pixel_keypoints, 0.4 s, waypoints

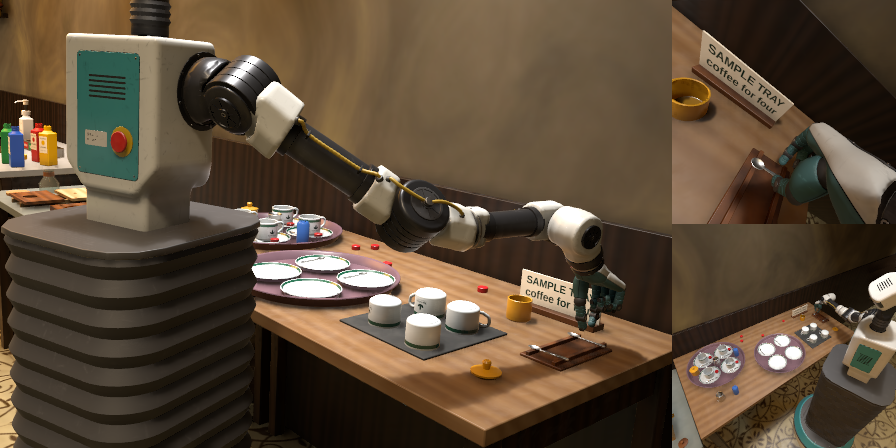R 483 188 1415, -5 97 22, 77 -10 63, 7, tips 15 31 124, 15 63 125, 6 43 74, -10 40 66, -22 39 59. Base. Camera 1320, 5 -97 -22

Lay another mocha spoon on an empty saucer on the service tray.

R756572504745661506751659503t500505500i500496500m500500500r500500500l500500500 B500499500
